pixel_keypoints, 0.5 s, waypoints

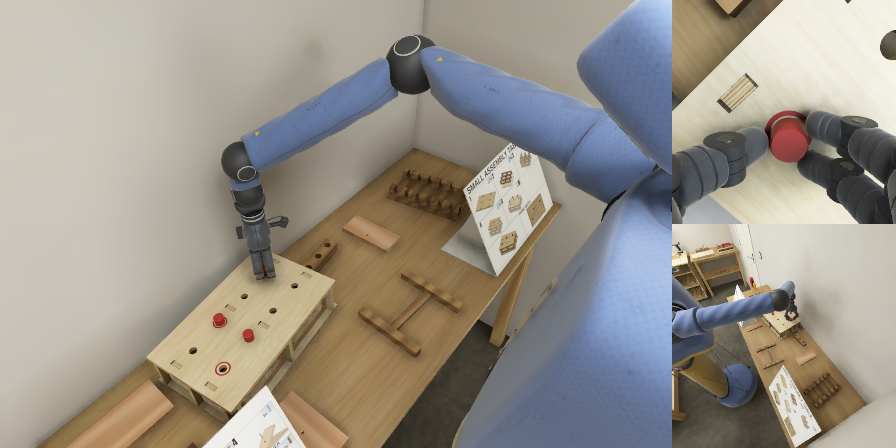R -197 116 1298, 5 74 67, 22 64 -73, 22, tips 0 -23 175, 15 24 178, -15 21 177. Base. Camera 1083, -5 -74 -67

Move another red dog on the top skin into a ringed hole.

R416507457422545466425569453t500490501i500508500m500511500 B500500500
